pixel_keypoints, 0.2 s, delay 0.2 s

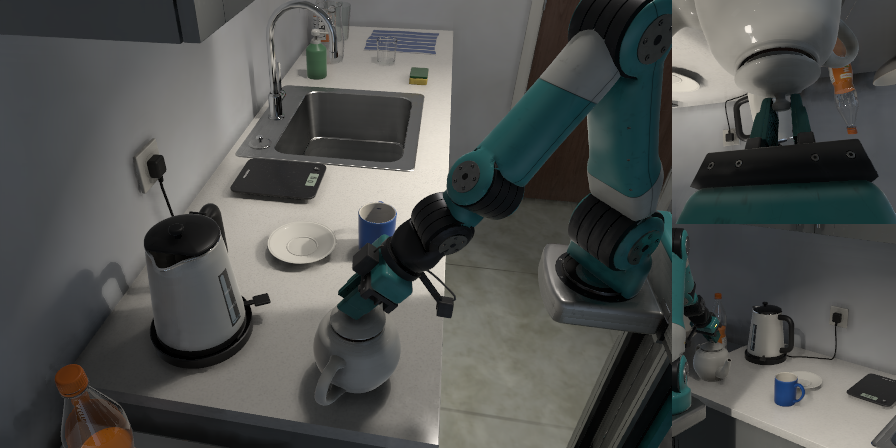R 24 116 787, -62 62 49, -5 59 -81, 19. Camera 720, -1 -81 -59

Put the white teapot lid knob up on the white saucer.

R554489532504548531502569537
